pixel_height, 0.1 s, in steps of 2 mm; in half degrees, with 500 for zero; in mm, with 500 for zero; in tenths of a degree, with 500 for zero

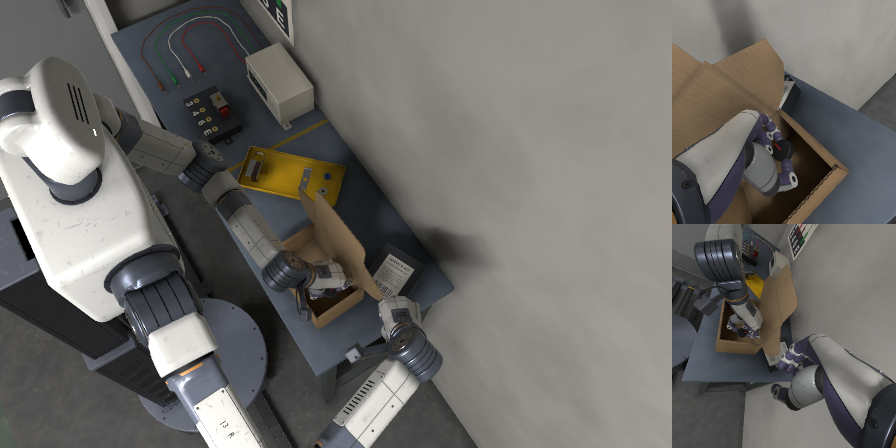R 124 1156 314, 0 100 0, -9 0 100, 24, tips 15 27 124, 21 66 125, 5 66 125, -12 67 122, -27 69 109. L 6 1354 455, 0 100 0, -95 0 -32, 16, tips 17 -25 107, 17 -67 107, 6 -45 62, -10 -42 56, -22 -41 51. Base. Camera 2230, 1 90 43, 100 -2 0

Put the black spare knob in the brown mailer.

R387326537500500500499t500500500i500500500m500500500r500500500l500500500 L329296418500500500485t500493498i501508497m500500500r500500500l501501501 B500500500
